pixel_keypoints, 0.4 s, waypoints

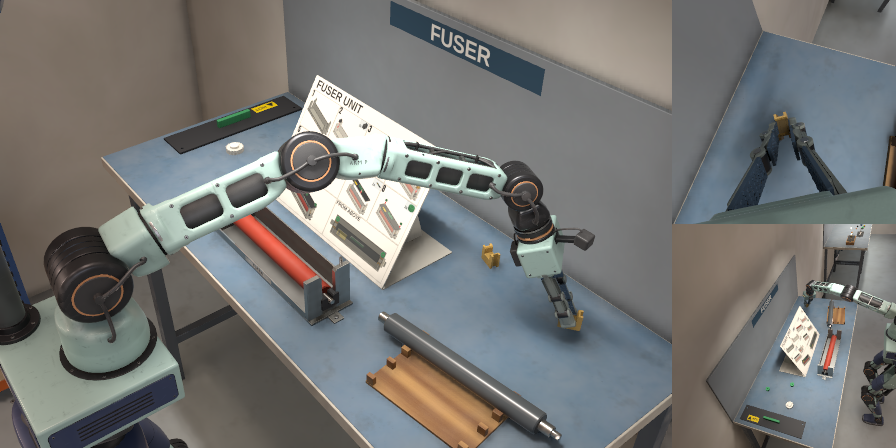R 416 159 1341, 42 79 44, -30 59 -75, 18. Base. Camera 1013, -2 -79 -61

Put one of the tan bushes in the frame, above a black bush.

R622493505646561505644577510 B500500500
